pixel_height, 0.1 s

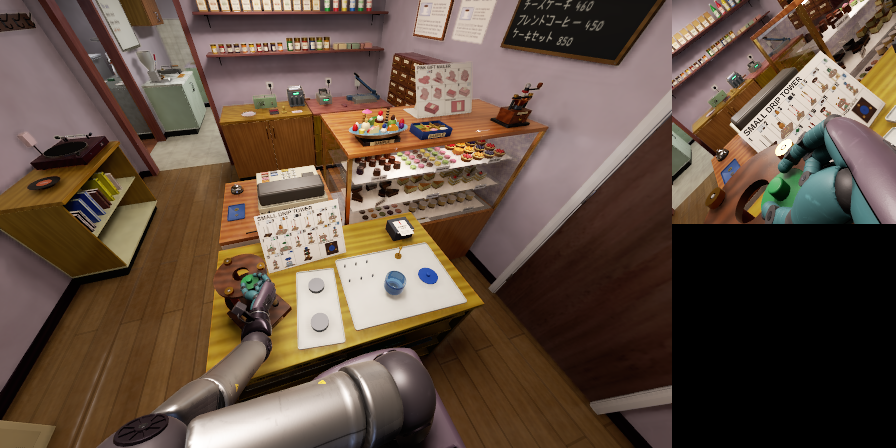R -282 650 401, -74 27 62, 64 -2 77, 18, tips 15 24 124, 15 70 126, 6 43 70, -10 41 62, -22 40 55. Base. Camera 978, 0 70 72, 100 0 0

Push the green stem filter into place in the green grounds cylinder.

R250281331500500500532t500473501i500527500m500500503r500500502l501500501 B500500500
